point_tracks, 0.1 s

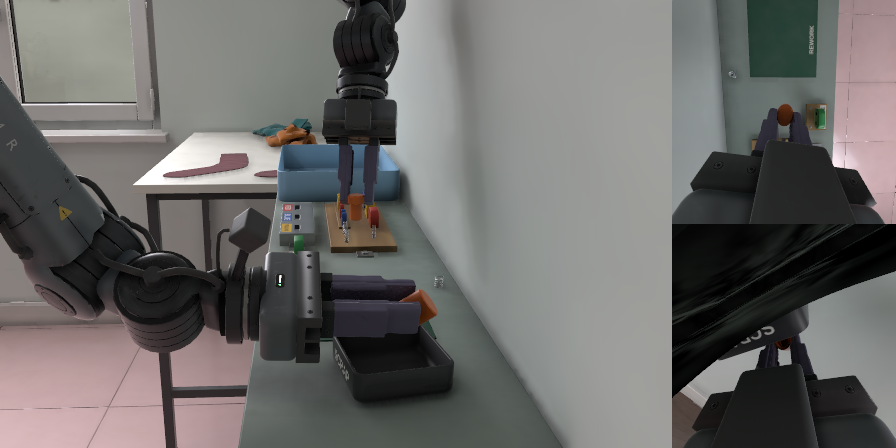R 59 72 565, 100 3 7, -5 -53 85, 21. L 28 -39 842, -5 99 -14, -99 -4 12, 20. Base. Camera 1110, 0 -96 -27
0: (264.3, 302.7, 0.556)
1: (404.9, 320.2, 0.547)
2: (398.7, 290.6, 0.582)
10: (360.3, 105.0, 0.858)
11: (340.8, 193.0, 0.844)
12: (371.5, 193.9, 0.839)
base: (0.000, 0.000, 0.000)

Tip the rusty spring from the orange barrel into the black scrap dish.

0: (263.3, 311.6, 0.559)
1: (402.1, 314.4, 0.556)
2: (398.8, 301.1, 0.574)
10: (360.6, 104.9, 0.858)
11: (348.5, 193.1, 0.843)
12: (364.1, 193.6, 0.840)
